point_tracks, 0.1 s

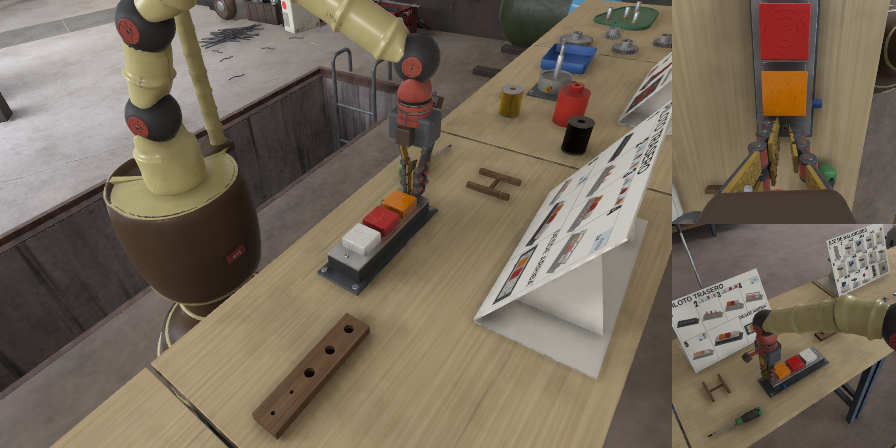R 165 -78 939, 9 76 65, -80 -33 50, 12. Base. Camera 628, -8 -76 -65
0: (413.2, 137.4, 0.861)
1: (418.5, 188.9, 0.931)
2: (405.2, 184.5, 0.947)
base: (0.000, 0.000, 0.000)

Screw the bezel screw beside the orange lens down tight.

0: (411.3, 137.5, 0.863)
1: (417.9, 186.7, 0.938)
2: (402.6, 186.8, 0.943)
